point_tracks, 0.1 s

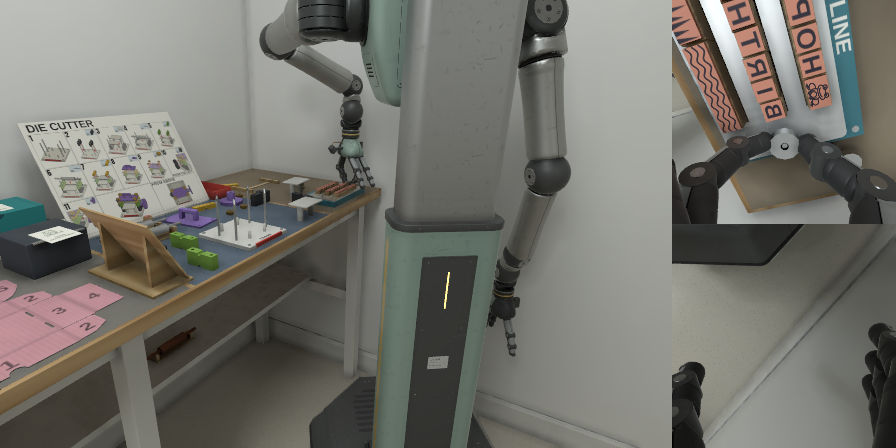R 514 356 1326, 3 94 35, -22 -33 92, 126, tips 0 -75 145, 23 74 147, 0 74 147, -23 74 147. L 44 -150 1451, -3 94 33, -64 -27 72, 18, tips 0 19 144, 23 -93 137, 0 -16 145, -23 -94 136. Base. Camera 1207, 2 -94 -34
0: (501.1, 302.4, 1.284)
1: (510.9, 349.4, 1.259)
2: (484.4, 322.5, 1.393)
3: (0.000, -0.075, 0.145)
4: (0.023, 0.074, 0.147)
5: (0.000, 0.074, 0.147)
6: (-0.023, 0.074, 0.147)
10: (349.1, 144.9, 1.412)
11: (344.1, 178.6, 1.464)
12: (351.3, 180.7, 1.437)
13: (0.000, 0.019, 0.144)
14: (0.023, -0.093, 0.137)
15: (0.000, -0.016, 0.145)
16: (-0.023, -0.094, 0.136)
base: (0.000, 0.000, 0.000)

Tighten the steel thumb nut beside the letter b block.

0: (501.2, 302.3, 1.284)
1: (511.1, 349.3, 1.259)
2: (484.6, 322.5, 1.393)
10: (349.1, 144.7, 1.410)
11: (346.4, 178.7, 1.460)
12: (349.1, 180.2, 1.440)
13: (0.000, 0.017, 0.144)
14: (0.023, -0.096, 0.135)
15: (0.000, -0.013, 0.144)
16: (-0.023, -0.097, 0.135)
